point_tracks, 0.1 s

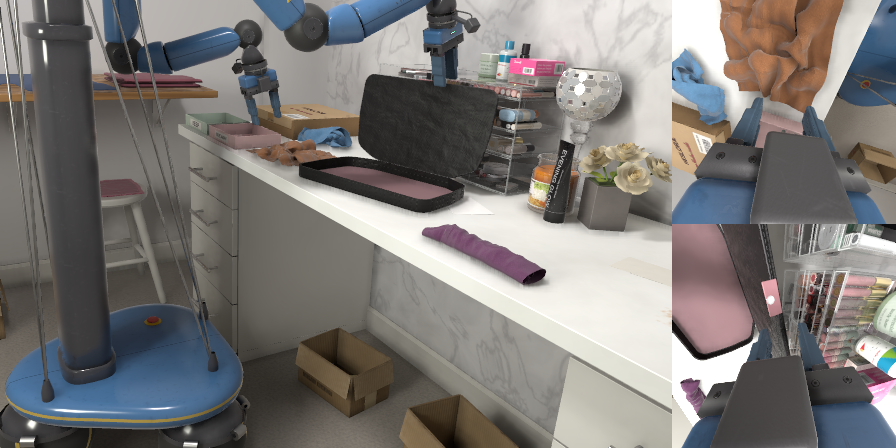R 261 -349 1424, 15 83 53, 65 -49 58, 40. L -194 -299 1667, 16 88 44, -83 36 -42, 58. Base. Camera 1126, 6 -94 -32
0: (441.8, 25.4, 1.361)
1: (437.8, 80.7, 1.407)
2: (451.5, 72.1, 1.442)
10: (255.7, 72.8, 1.614)
11: (252.8, 119.7, 1.651)
12: (277.6, 111.6, 1.683)
base: (0.000, 0.000, 0.000)

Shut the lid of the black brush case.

0: (440.6, 31.5, 1.364)
1: (436.6, 86.6, 1.410)
2: (450.3, 77.8, 1.445)
